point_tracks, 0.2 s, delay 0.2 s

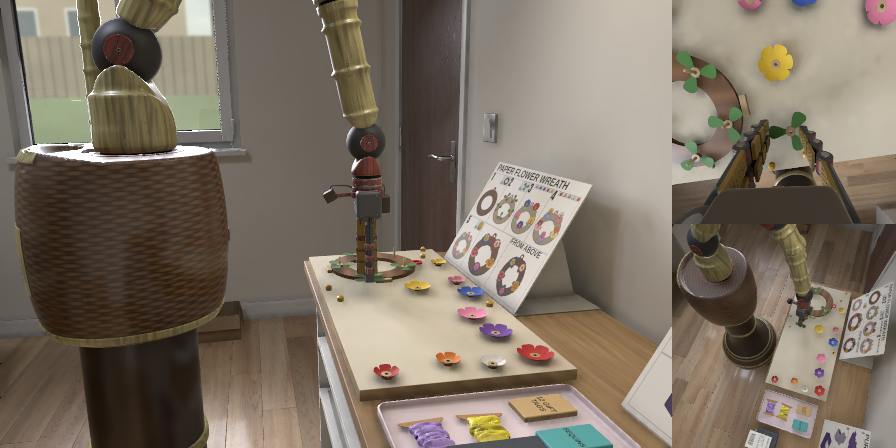R 71 99 1214, 3 97 23, 4 23 -97, 48. Base. Camera 445, -2 -97 -22
0: (366.6, 214.5, 1.187)
1: (366.1, 263.4, 1.247)
2: (369.0, 272.8, 1.181)
base: (0.000, 0.000, 0.000)

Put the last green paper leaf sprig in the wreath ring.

0: (375.2, 198.3, 1.258)
1: (373.2, 245.4, 1.317)
2: (378.5, 253.0, 1.252)
